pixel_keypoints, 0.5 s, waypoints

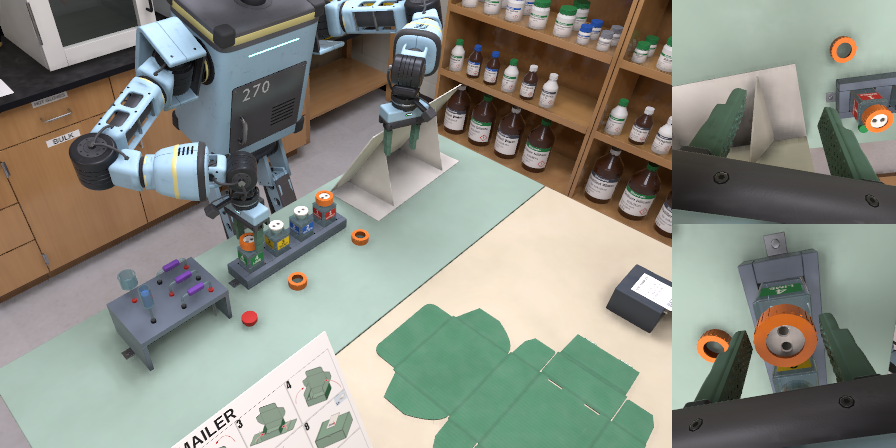R -212 40 1376, -2 75 66, -74 -45 50, 58. L 164 -197 1432, -2 76 65, -92 25 -31, 62. Base. Camera 1044, 2 -76 -65

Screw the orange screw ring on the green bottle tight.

R409466500428517522398528477 L567321500 B500500500
